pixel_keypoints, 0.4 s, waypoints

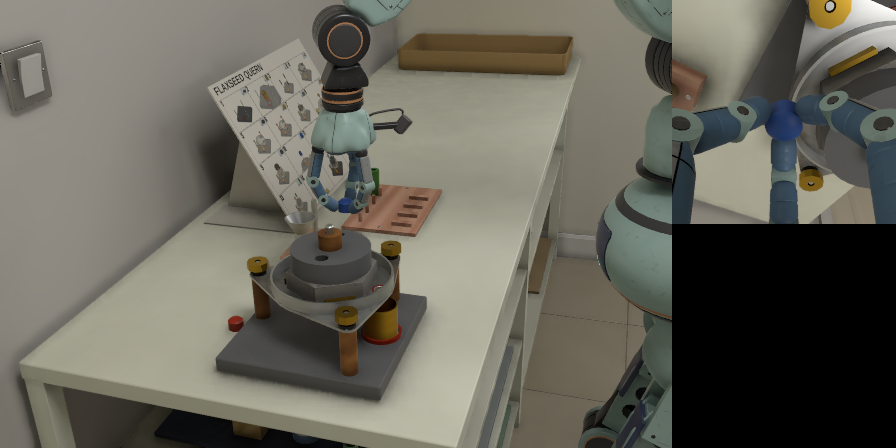R 15 -34 1190, 3 90 43, -35 42 -84, 20, tips 0 -18 146, 16 8 146, -15 9 145. Base. Camera 647, -5 -91 -41

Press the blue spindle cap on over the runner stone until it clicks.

R485341427491456426485467435t500505498i493496497m507496497 B500500500
